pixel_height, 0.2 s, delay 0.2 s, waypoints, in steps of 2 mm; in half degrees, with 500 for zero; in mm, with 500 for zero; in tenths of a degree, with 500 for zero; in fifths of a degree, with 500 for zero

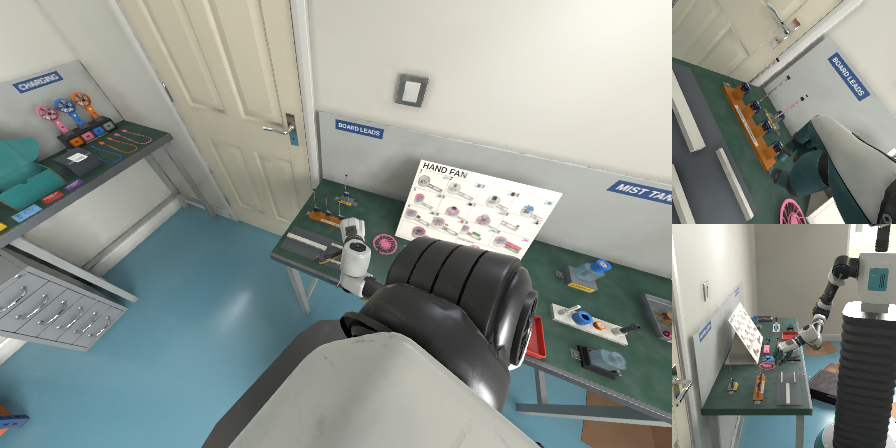R 50 656 461, 17 90 40, -18 -38 91, 3, tips 15 34 125, 16 59 126, 7 44 74, -10 40 65, -21 39 59. Base. Head -48 52. Camera 1540, 0 79 61, 100 0 0

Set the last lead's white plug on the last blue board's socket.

R349247435513474459500t500500500i500500500m500500500r500500500l501500499 B500500500
